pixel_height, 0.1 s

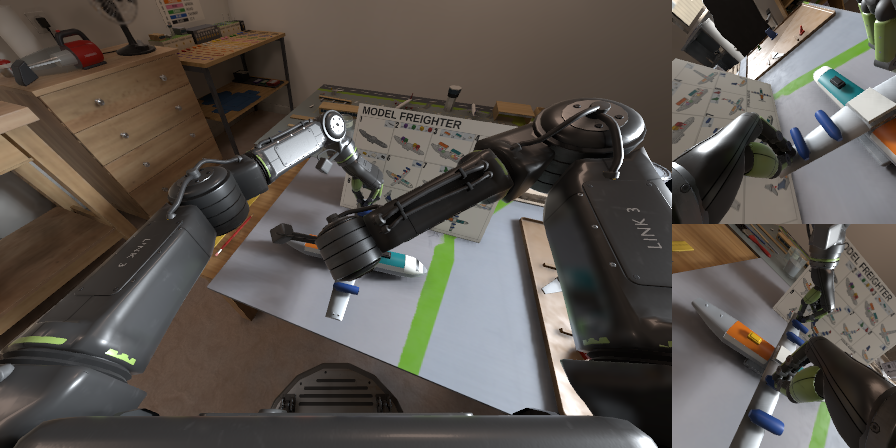R 27 422 259, 0 100 -1, 25 1 97, 0, tips 15 41 124, 24 48 125, 6 49 124, -9 41 61, -21 40 55. L 79 439 452, 0 100 1, -97 0 25, 0, tips 16 -44 123, 24 -49 125, 7 -49 124, -10 -43 56, -22 -42 51. Base. Head 0 49. Camera 531, 0 76 65, 100 0 0

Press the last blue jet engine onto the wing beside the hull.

R347256123500500500509t500493500i501510501m500511501r499500502l500498504 L363201097500500500500t502486494i498507497m499506497r500500500l500500500 B500500500
